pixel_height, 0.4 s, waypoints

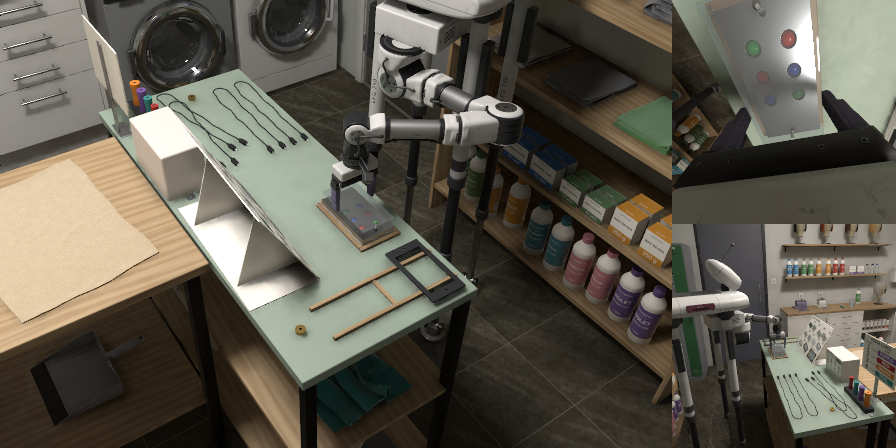R 65 1224 1437, 0 100 1, -83 0 -56, 99. Base. Camera 1287, 1 68 74, 100 -2 0

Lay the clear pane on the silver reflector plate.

R352203043500500500490 B500500500
